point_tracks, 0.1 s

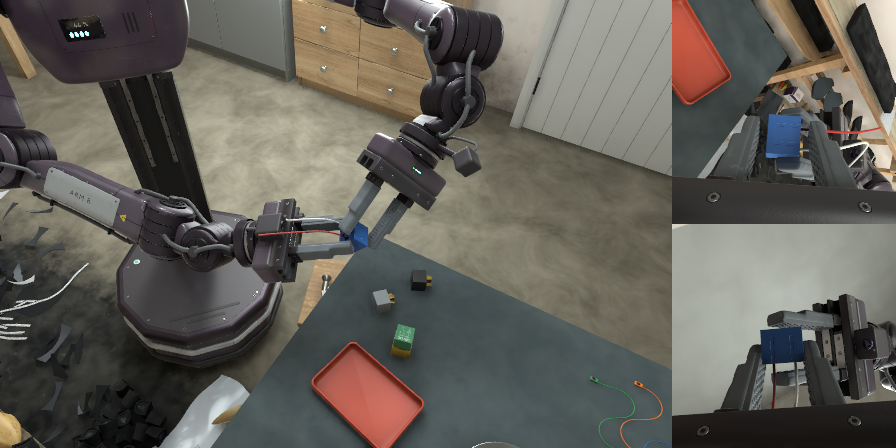R 12 15 651, 95 -9 -28, 9 -83 55, 29. L 34 11 644, -56 82 10, -73 -43 -53, 38. Camera 728, 1 -66 -75
0: (263.3, 240.9, 0.685)
1: (342.6, 250.0, 0.637)
2: (345.5, 219.1, 0.664)
10: (412.0, 156.1, 0.633)
11: (344.9, 221.4, 0.629)
12: (375.3, 239.9, 0.660)

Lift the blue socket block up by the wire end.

0: (263.1, 241.1, 0.685)
1: (343.2, 240.7, 0.646)
2: (344.4, 228.2, 0.656)
10: (413.2, 154.6, 0.633)
11: (346.2, 219.9, 0.630)
12: (376.6, 238.4, 0.660)
